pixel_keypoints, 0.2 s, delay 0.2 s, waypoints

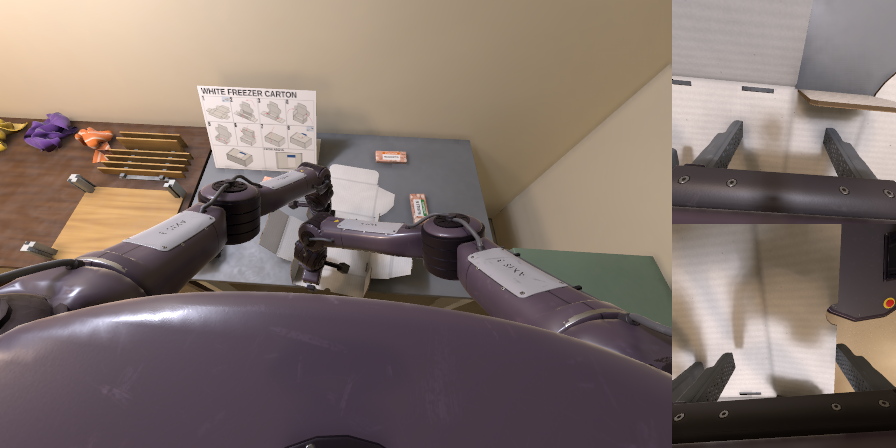R -59 153 822, 2 39 92, -20 90 -38, 110. L -49 12 916, 0 45 89, 20 -87 45, 88. Base. Camera 836, 0 -46 -89

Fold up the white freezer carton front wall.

R477552491486537492476596494 L484483509489486510482528505 B501500500
